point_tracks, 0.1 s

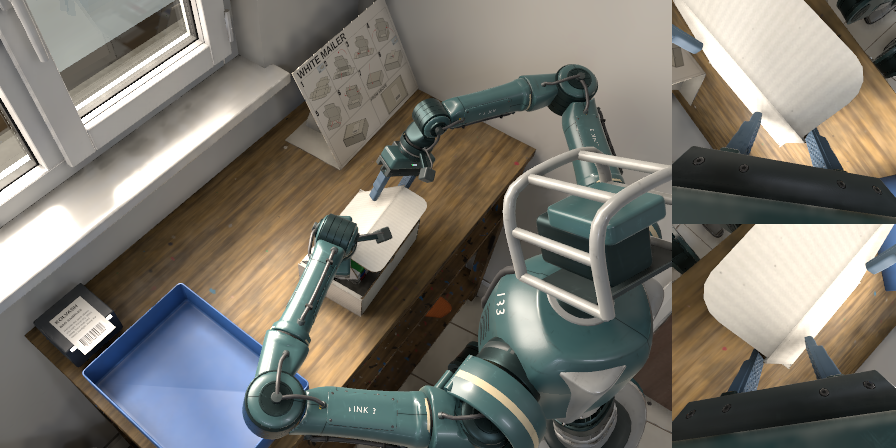R 112 -67 1336, -36 68 64, -83 8 -56, 57. L 7 63 1240, 3 21 98, -5 98 -21, 60. Base. Camera 1185, 0 -59 -81
0: (410.5, 151.0, 1.259)
1: (399.7, 191.4, 1.357)
2: (372.2, 193.2, 1.314)
10: (337.3, 243.6, 1.122)
11: (337.7, 273.9, 1.231)
12: (339.5, 234.7, 1.248)
base: (0.000, 0.000, 0.000)

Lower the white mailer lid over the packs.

0: (408.5, 156.8, 1.267)
1: (402.8, 194.6, 1.371)
2: (373.7, 201.7, 1.323)
10: (338.4, 244.7, 1.136)
11: (337.0, 282.4, 1.237)
12: (344.2, 237.5, 1.264)
